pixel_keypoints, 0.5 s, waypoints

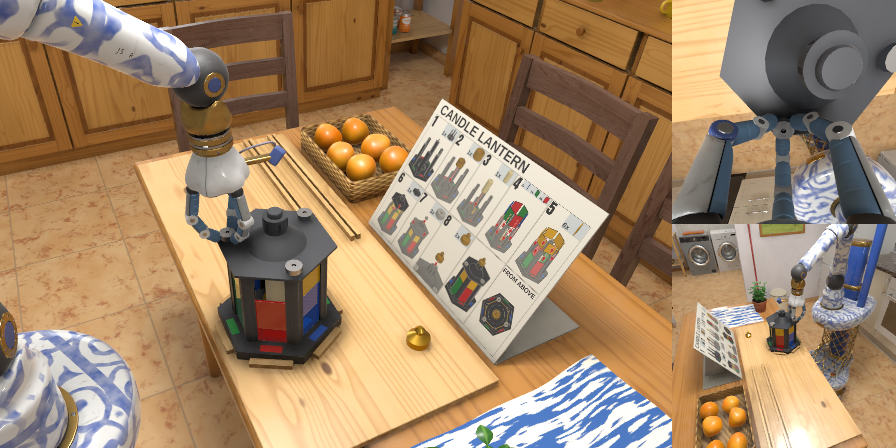R -167 11 896, 4 79 61, -18 60 -78, 19, tips 0 -17 145, 14 8 146, -17 8 146. Base. Camera 763, 3 -79 -61

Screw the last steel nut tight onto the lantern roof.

R379404495399492496384517495t500497499i502501499m498501500 B500500500
